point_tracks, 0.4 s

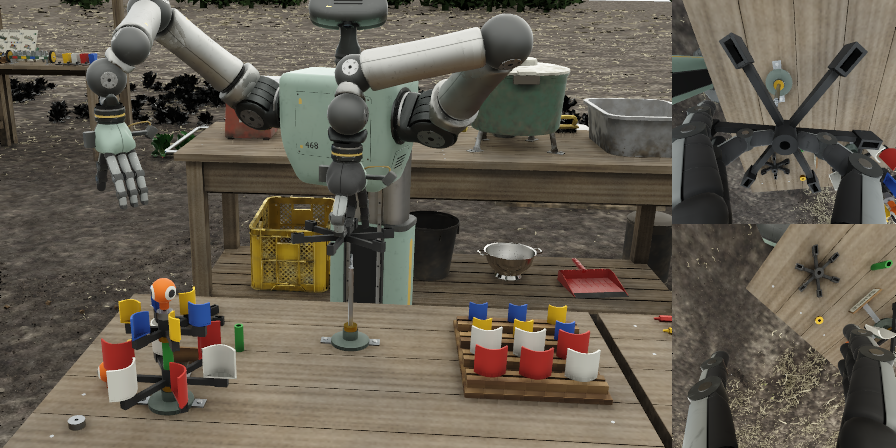R -455 -68 1525, -1 95 32, 67 25 -70, 126, tips 0 -75 145, 23 74 147, 0 74 147, -23 74 147. L 17 18 1438, -2 95 30, -26 29 -92, 20, tips 0 21 128, 23 -82 144, 0 -17 131, -23 -78 145. Base. Camera 1550, 1 -95 -31
0: (110.8, 133.4, 1.487)
1: (100.4, 183.0, 1.577)
2: (132.6, 198.2, 1.474)
3: (0.000, -0.075, 0.145)
4: (0.023, 0.074, 0.147)
5: (0.000, 0.074, 0.147)
6: (-0.023, 0.074, 0.147)
10: (345.4, 172.3, 1.402)
11: (341.3, 235.1, 1.420)
12: (346.4, 229.0, 1.457)
13: (0.000, 0.021, 0.128)
14: (0.023, -0.082, 0.144)
15: (0.000, -0.017, 0.131)
16: (-0.023, -0.078, 0.145)
base: (0.000, 0.000, 0.000)

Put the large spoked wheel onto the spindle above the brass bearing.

0: (110.6, 133.7, 1.486)
1: (100.1, 183.4, 1.576)
2: (132.2, 198.6, 1.473)
10: (350.7, 174.9, 1.416)
11: (347.9, 235.6, 1.443)
12: (351.4, 231.6, 1.466)
13: (0.000, 0.014, 0.126)
14: (0.023, -0.079, 0.144)
15: (0.000, -0.006, 0.125)
